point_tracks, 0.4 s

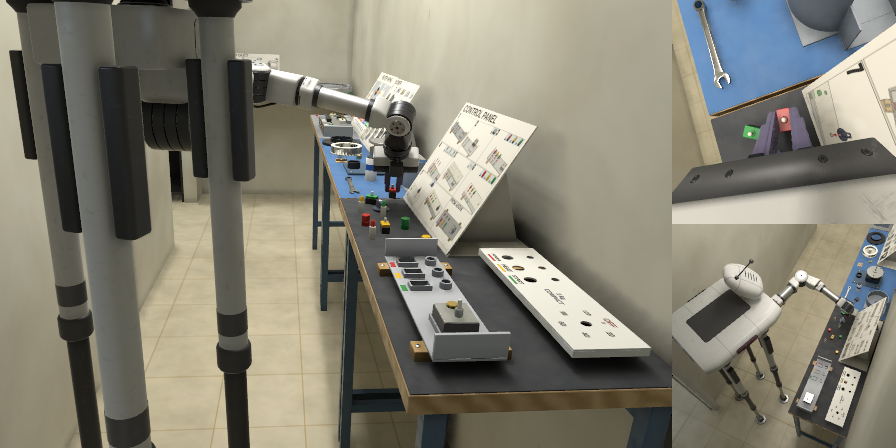R 149 -98 1440, 0 66 75, 100 3 -3, 17. Base. Camera 405, 3 -95 -32
0: (395.5, 151.3, 1.350)
1: (384.6, 185.5, 1.441)
2: (398.7, 185.9, 1.440)
base: (0.000, 0.000, 0.000)

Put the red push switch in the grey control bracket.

0: (393.5, 137.0, 1.279)
1: (390.0, 173.9, 1.370)
2: (398.0, 174.5, 1.366)
